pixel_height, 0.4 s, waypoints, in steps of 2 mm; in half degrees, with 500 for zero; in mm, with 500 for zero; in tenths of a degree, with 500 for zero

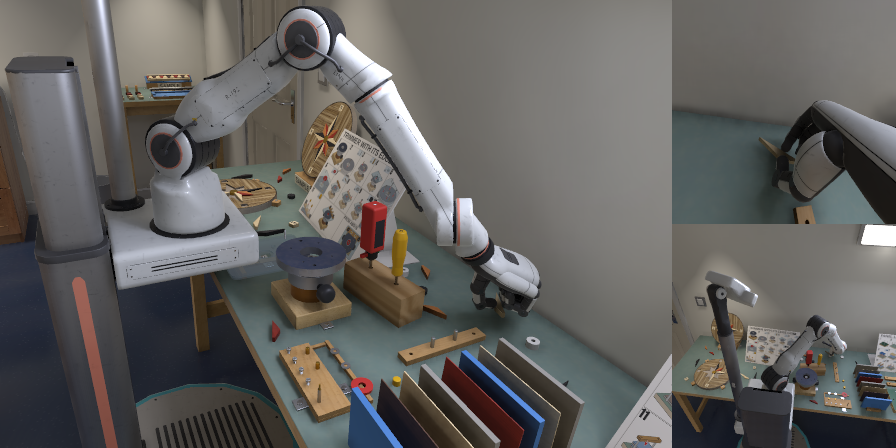R 381 587 887, 7 97 21, 100 -8 3, 0, tips 24 50 155, 26 81 157, 9 62 97, -14 58 87, -30 57 79. Base. Camera 1434, 2 41 91, 100 -4 0

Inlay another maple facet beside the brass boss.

R462253473504489511499t500503499i500498498m500500501r500500500l500499500 B500500500
